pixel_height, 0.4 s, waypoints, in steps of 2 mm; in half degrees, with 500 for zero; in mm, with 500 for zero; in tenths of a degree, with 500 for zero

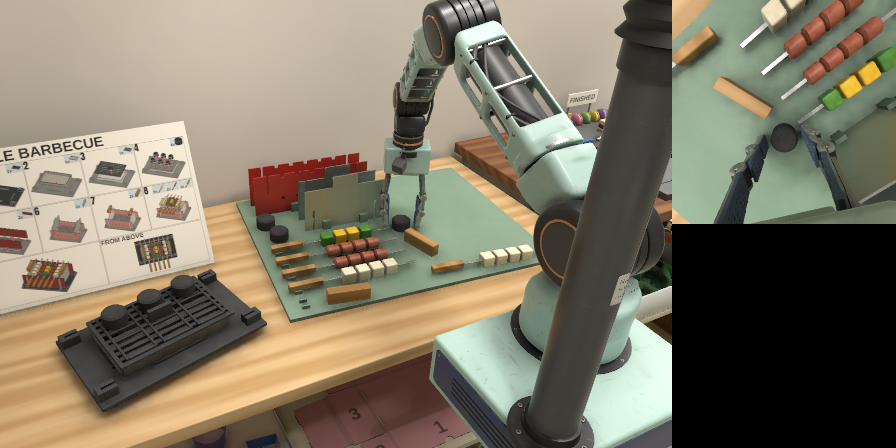R 158 697 1159, 0 100 0, -100 0 3, 57. Base. Camera 1575, 1 53 85, 100 -1 0

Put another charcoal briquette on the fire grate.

R401216439500500500477 B500500500
